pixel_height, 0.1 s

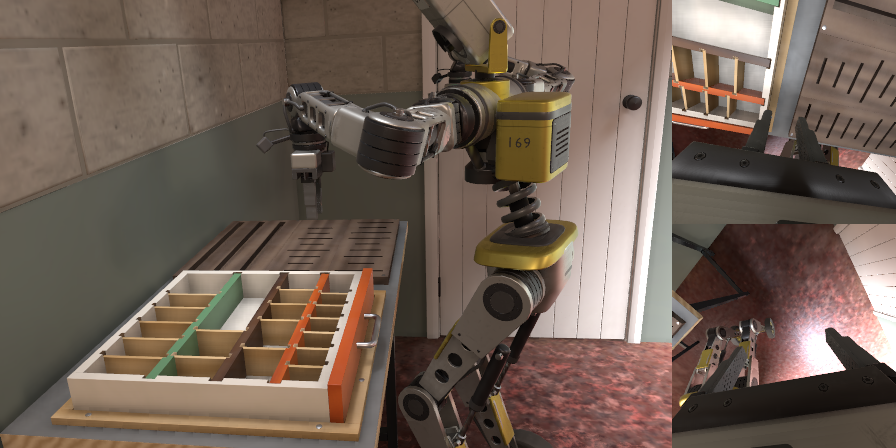R 354 245 1717, 0 100 0, 58 0 82, 110. L -61 300 1061, 0 100 -1, 18 1 98, 34. Base. Camera 455, -2 30 95, 100 6 0

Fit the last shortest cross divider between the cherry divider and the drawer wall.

R459123210 L311204156500500500500 B500500500
